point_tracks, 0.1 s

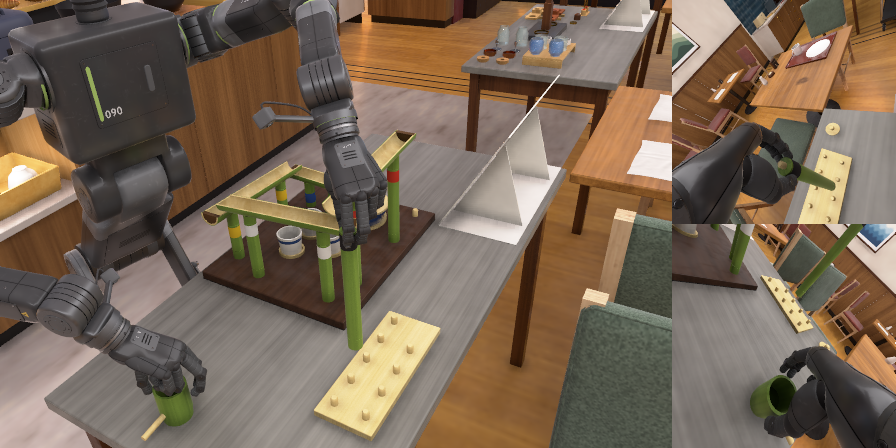R -271 269 972, 6 84 54, 100 -5 -3, 65, tips 15 6 125, 24 86 125, 6 86 125, -10 41 66, -22 39 59. L 19 12 878, 7 84 54, -34 -49 80, 19, tips 15 -29 124, 24 -63 125, 7 -63 125, -10 -43 56, -22 -42 51. Base. Camera 801, -6 -84 -54
0: (154.8, 331.8, 0.907)
1: (145.8, 386.4, 0.974)
2: (196.5, 384.2, 0.971)
3: (0.015, 0.006, 0.125)
4: (0.024, 0.086, 0.125)
5: (0.006, 0.086, 0.125)
6: (-0.010, 0.041, 0.066)
7: (-0.022, 0.039, 0.059)
10: (342.8, 159.5, 0.813)
11: (343.2, 225.0, 0.894)
12: (352.4, 238.0, 0.863)
13: (0.015, -0.029, 0.124)
14: (0.024, -0.063, 0.125)
15: (0.007, -0.063, 0.125)
16: (-0.010, -0.043, 0.056)
17: (-0.022, -0.042, 0.051)
base: (0.000, 0.000, 0.000)

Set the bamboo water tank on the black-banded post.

0: (155.0, 332.6, 0.908)
1: (148.2, 387.0, 0.974)
2: (194.5, 385.0, 0.972)
3: (0.015, 0.009, 0.125)
4: (0.024, 0.081, 0.125)
5: (0.006, 0.081, 0.125)
7: (-0.021, 0.039, 0.059)
10: (342.7, 159.1, 0.813)
11: (344.8, 227.0, 0.888)
12: (350.5, 235.1, 0.869)
13: (0.016, -0.044, 0.120)
14: (0.023, -0.055, 0.123)
15: (0.006, -0.057, 0.123)
16: (-0.010, -0.042, 0.056)
17: (-0.021, -0.041, 0.051)
